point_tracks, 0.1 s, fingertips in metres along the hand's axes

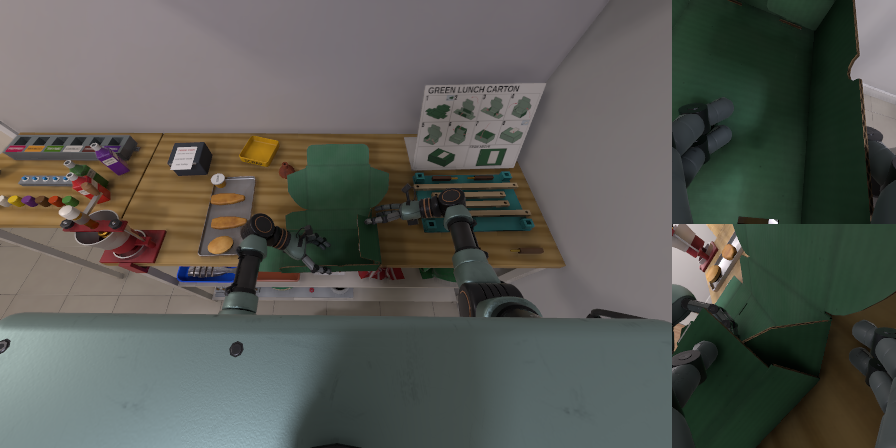R 131 -27 795, -88 13 46, 41 -30 86, 105, tips 0 -62 146, 12 60 147, -12 60 147. L -33 107 761, 76 39 53, 12 71 -69, 81, tips 0 51 146, 12 -46 147, -12 -49 145. Base. Head 1 62. Camera 760, 0 -47 -88
0: (410.9, 209.4, 0.739)
1: (368.7, 220.4, 0.741)
2: (378.8, 210.3, 0.849)
3 thumb: (0.000, -0.062, 0.146)
4 index: (0.012, 0.060, 0.147)
5 middle: (-0.012, 0.060, 0.147)
10: (292.8, 243.3, 0.698)
11: (326.0, 269.7, 0.726)
12: (323.3, 244.1, 0.797)
13 thumb: (0.000, 0.051, 0.146)
14 index: (0.012, -0.046, 0.147)
15 middle: (-0.012, -0.049, 0.145)
base: (0.000, 0.000, 0.000)
head: (0.010, 1.080)

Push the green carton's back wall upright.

0: (410.7, 209.4, 0.741)
1: (368.6, 220.4, 0.743)
2: (378.7, 210.5, 0.849)
3 thumb: (0.000, -0.059, 0.146)
5 middle: (-0.012, 0.061, 0.147)
10: (293.5, 245.5, 0.707)
11: (326.1, 272.2, 0.731)
12: (323.6, 247.7, 0.804)
13 thumb: (0.000, 0.049, 0.145)
14 index: (0.012, -0.047, 0.147)
15 middle: (-0.012, -0.049, 0.147)
